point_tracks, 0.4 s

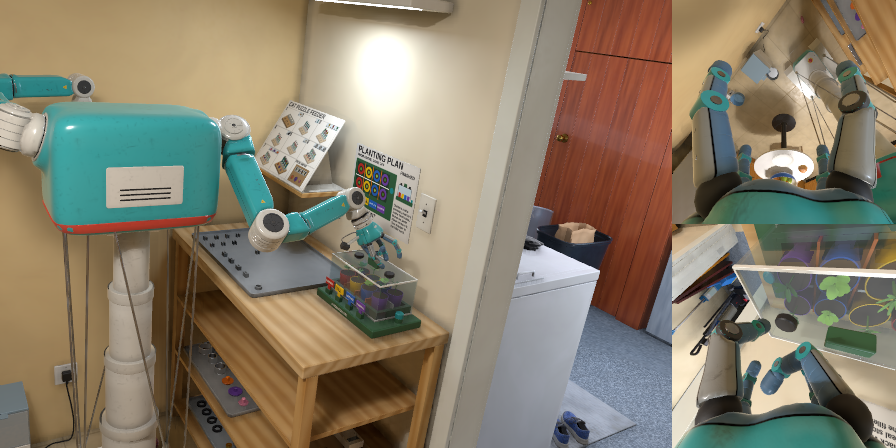R 144 112 1829, 47 86 19, 27 -35 90, 43, tips 0 -28 123, -17 0 79, 0 28 123, -51 0 123. L -810 -225 1927, -12 94 32, 84 -8 54, 126, tips 0 73 123, 73 0 123, 0 -73 123, -73 0 123. Base. Camera 872, 12 -94 -32
0: (364.1, 226.0, 1.806)
1: (380.5, 264.3, 1.801)
2: (384.6, 255.9, 1.857)
3: (0.000, -0.028, 0.123)
4: (-0.017, 0.000, 0.079)
5: (0.000, 0.028, 0.123)
6: (-0.051, 0.000, 0.123)
10: (79.9, 114.6, 1.888)
11: (104.5, 151.9, 1.966)
12: (55.6, 152.6, 1.888)
13: (0.000, 0.073, 0.123)
14: (0.073, 0.000, 0.123)
15: (0.000, -0.073, 0.123)
16: (-0.073, 0.000, 0.123)
base: (0.000, 0.000, 0.000)

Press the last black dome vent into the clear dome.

0: (372.4, 226.7, 1.803)
1: (386.5, 264.5, 1.812)
2: (388.9, 259.6, 1.846)
3: (0.000, -0.015, 0.123)
4: (0.014, 0.000, 0.123)
5: (0.000, 0.014, 0.123)
6: (-0.039, 0.000, 0.123)
